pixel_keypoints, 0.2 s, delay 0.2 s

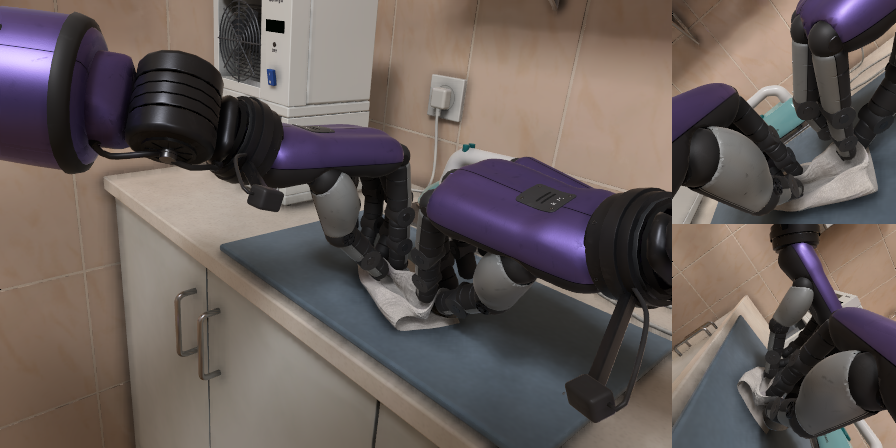R 125 78 652, -13 52 84, -59 -72 36, 0, tips 27 70 218, 37 94 221, 7 88 220, -22 88 213, -48 92 191. L 64 42 738, 29 76 58, -75 56 -35, 0, tips 27 -68 218, 38 -92 221, 7 -92 220, -22 -89 213, -48 -92 192. Camera 1204, 7 -93 -37

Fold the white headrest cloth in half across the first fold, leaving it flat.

R640522500611608500599588500t502525491i498480492m501492496l500501500 L523440499541555500552541500t501472490i498518493m501506497
